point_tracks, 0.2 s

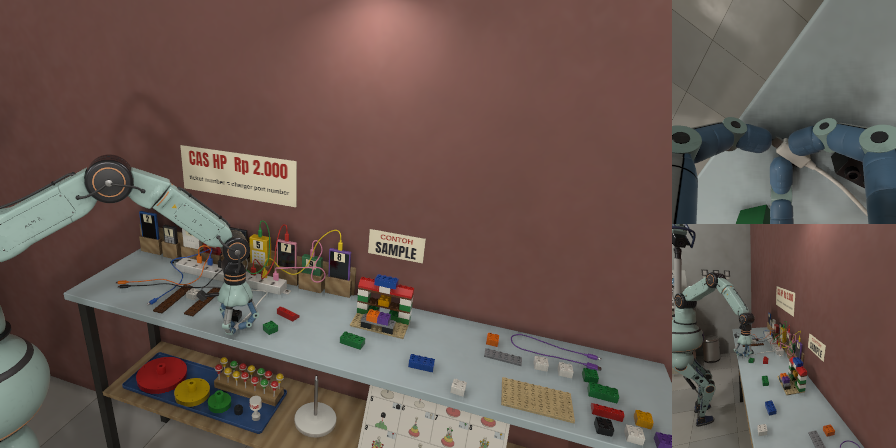R -285 299 1369, -5 95 30, 22 -28 93, 16, tips 0 -19 133, 13 5 130, -14 6 131. Base. Camera 829, 4 -92 -39
0: (234.2, 289.9, 1.333)
1: (232.0, 331.5, 1.352)
2: (237.3, 325.3, 1.386)
3: (0.000, -0.019, 0.133)
4: (0.013, 0.005, 0.130)
5: (-0.014, 0.006, 0.131)
base: (0.000, 0.000, 0.000)

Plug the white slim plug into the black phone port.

0: (234.2, 289.9, 1.333)
1: (233.1, 330.2, 1.359)
2: (236.3, 326.5, 1.379)
4: (0.006, 0.005, 0.126)
5: (-0.007, 0.005, 0.126)
